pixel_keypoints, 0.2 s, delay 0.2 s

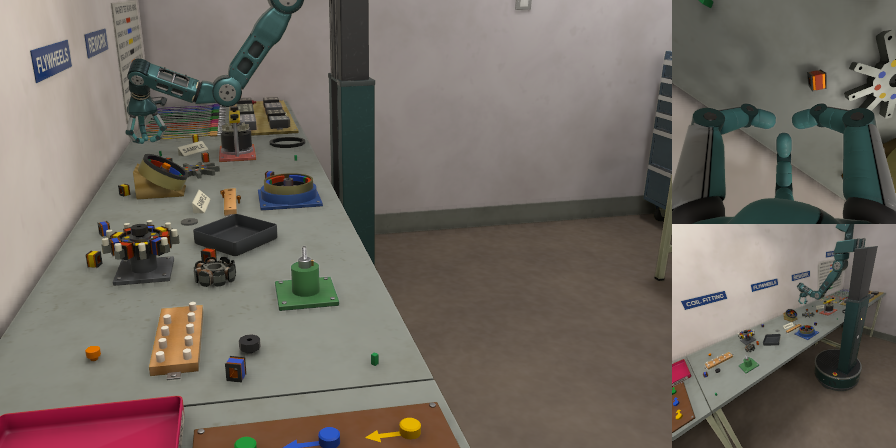R -616 -266 2103, 4 94 35, 43 30 -85, 22, tips 0 -20 137, 17 10 136, -17 10 137. Base. Camera 1321, -2 -94 -34

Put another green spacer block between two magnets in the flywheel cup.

R314326549318376550318381545t500500500i500501500m500500500 B500500500
